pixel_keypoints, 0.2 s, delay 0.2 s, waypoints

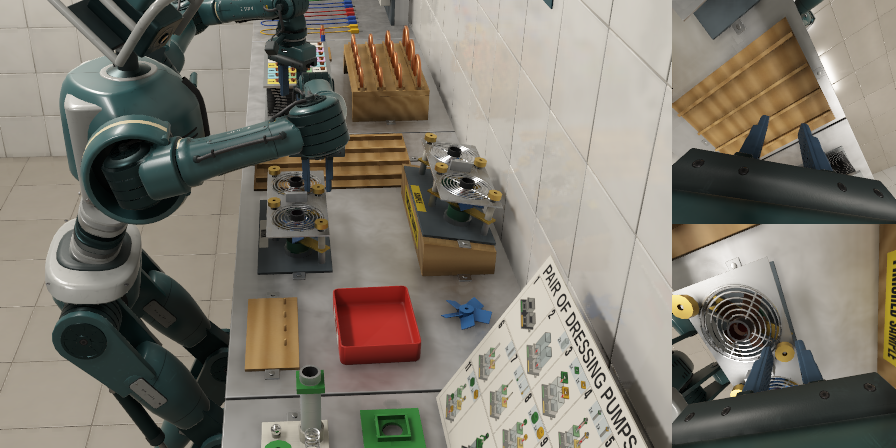R -36 -80 1794, 1 87 50, 100 0 -2, 32. L -99 -301 2022, -1 86 51, -75 -34 57, 42. Base. Camera 942, 0 -86 -51

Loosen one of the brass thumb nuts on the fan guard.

R481361499475434509489448489 L455228500447298500466309500 B500500500
